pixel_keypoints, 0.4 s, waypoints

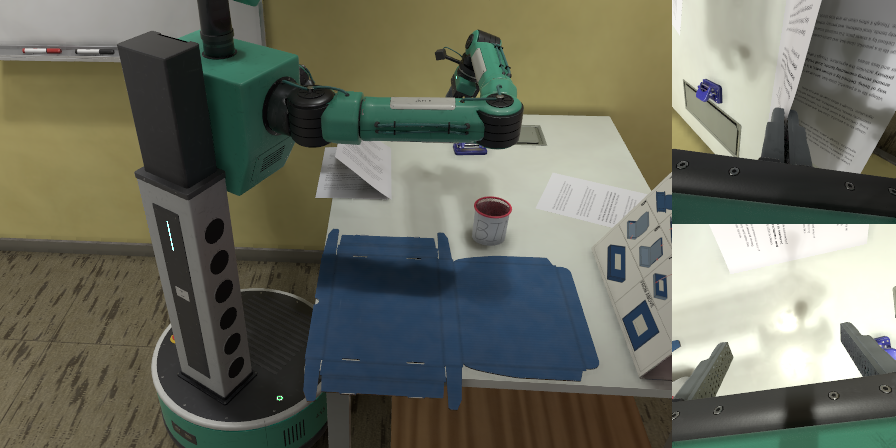R 307 -305 1781, -35 73 59, 9 -60 80, 110. L 20 -275 1885, 68 63 39, -73 52 45, 2. Base. Camera 1030, -2 -81 -59

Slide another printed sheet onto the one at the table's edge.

R629279500 L453367540489391523491385524 B500500500
